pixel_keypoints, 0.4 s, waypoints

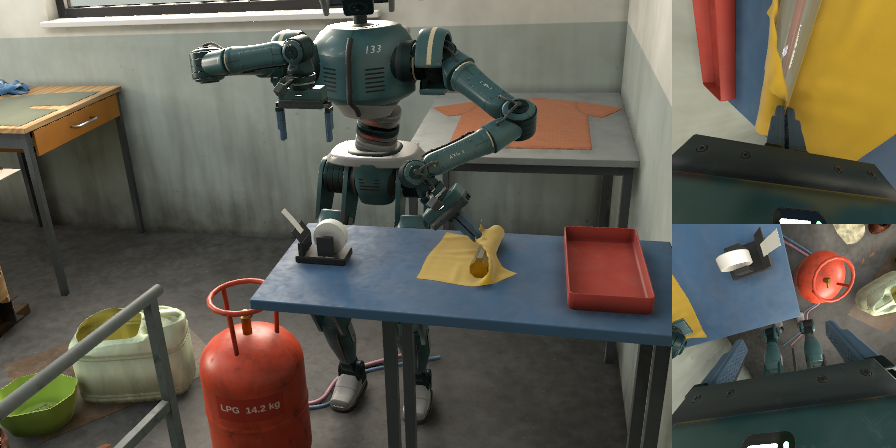R -73 -216 1752, 7 91 40, -94 -7 33, 110. L 332 26 1708, 72 69 6, -62 60 50, 2. Base. Camera 769, -7 -91 -40

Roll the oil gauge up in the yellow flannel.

R465295500 L602462500633521501642508498 B500500500
